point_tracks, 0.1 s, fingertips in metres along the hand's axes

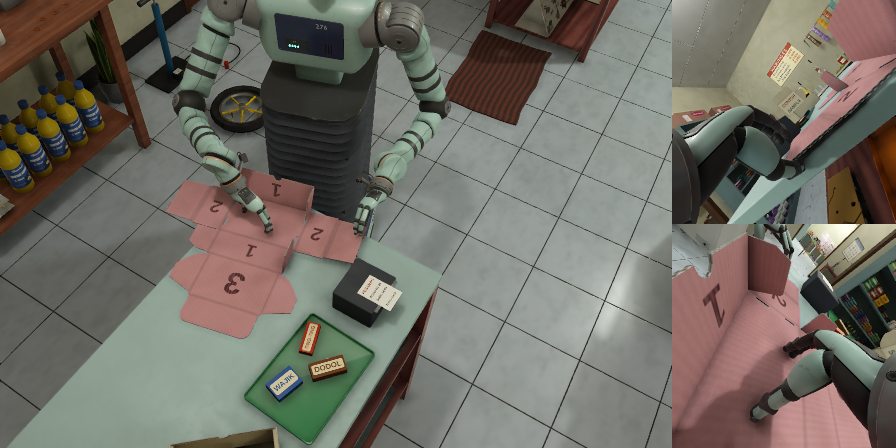R -215 -12 1705, 0 61 80, 76 52 -40, 81, tips 14 -10 104, 18 87 105, 3 86 103. L 65 16 1680, -25 95 18, 29 -10 95, 35, tips 13 -15 104, 17 -63 105, 3 -63 105. Base. Camera 2180, 2 -59 -80
0: (251.0, 189.9, 1.610)
1: (242.7, 209.1, 1.725)
2: (268.9, 228.4, 1.686)
3 thumb: (0.014, -0.010, 0.104)
4 index: (0.018, 0.087, 0.105)
5 middle: (0.003, 0.086, 0.103)
10: (371.1, 185.6, 1.658)
11: (361.8, 227.8, 1.706)
12: (356.5, 230.1, 1.654)
13 thumb: (0.013, -0.015, 0.104)
14 index: (0.017, -0.063, 0.105)
15 middle: (0.003, -0.063, 0.105)
base: (0.000, 0.000, 0.000)

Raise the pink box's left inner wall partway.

0: (251.7, 193.3, 1.618)
1: (242.7, 211.2, 1.734)
2: (269.1, 230.9, 1.696)
3 thumb: (0.013, -0.008, 0.104)
5 middle: (0.004, 0.087, 0.105)
10: (368.7, 179.6, 1.639)
11: (358.9, 222.2, 1.687)
12: (353.2, 224.3, 1.635)
